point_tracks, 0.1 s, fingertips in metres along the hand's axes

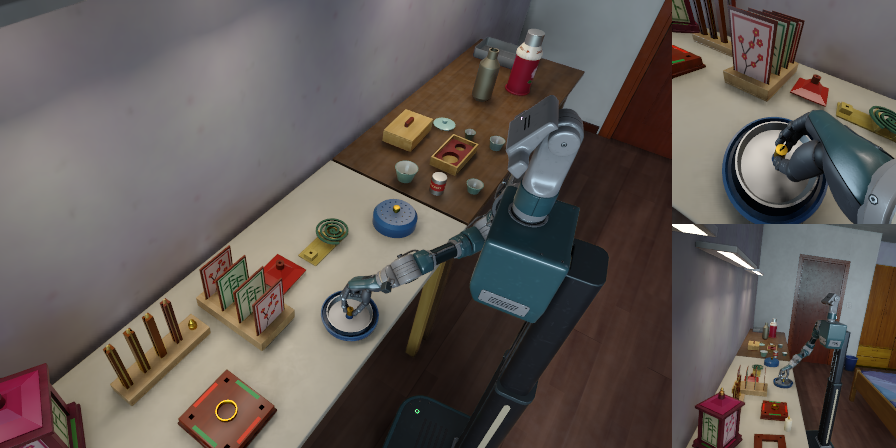R 46 260 1483, -29 87 40, -87 -41 27, 12, tips 15 34 124, 24 61 125, 6 61 125, -10 42 56, -22 42 51. Base. Camera 1270, 4 -71 -71
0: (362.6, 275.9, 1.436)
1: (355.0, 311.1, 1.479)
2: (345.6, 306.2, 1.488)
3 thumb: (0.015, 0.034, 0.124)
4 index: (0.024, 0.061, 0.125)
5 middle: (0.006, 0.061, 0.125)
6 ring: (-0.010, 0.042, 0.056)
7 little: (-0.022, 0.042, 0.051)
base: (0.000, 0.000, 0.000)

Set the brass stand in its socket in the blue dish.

0: (362.7, 275.8, 1.435)
1: (353.3, 310.0, 1.480)
2: (347.5, 307.0, 1.486)
3 thumb: (0.015, 0.033, 0.124)
4 index: (0.024, 0.060, 0.125)
5 middle: (0.006, 0.060, 0.125)
6 ring: (-0.010, 0.043, 0.056)
7 little: (-0.021, 0.042, 0.051)
